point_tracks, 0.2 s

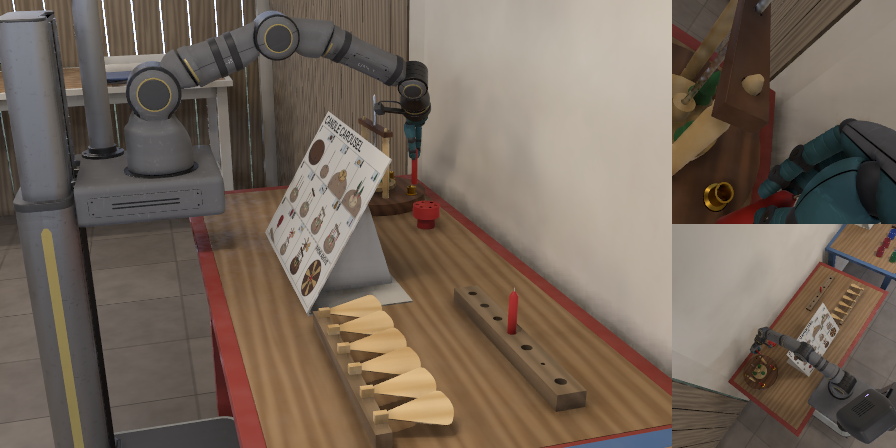R 182 -164 1809, 4 94 32, 22 -33 92, 6, tips 13 29 105, 20 47 106, 6 49 105. Base. Camera 594, -2 -94 -34
0: (412.5, 101.6, 1.770)
1: (412.3, 154.1, 1.797)
2: (413.6, 151.4, 1.821)
3: (0.013, 0.029, 0.105)
4: (0.020, 0.047, 0.106)
5: (0.006, 0.049, 0.105)
base: (0.000, 0.000, 0.000)

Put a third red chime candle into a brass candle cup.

0: (409.7, 102.2, 1.802)
1: (409.9, 153.4, 1.832)
2: (410.5, 151.3, 1.851)
3: (0.014, 0.039, 0.102)
4: (0.019, 0.043, 0.104)
5: (0.005, 0.043, 0.102)
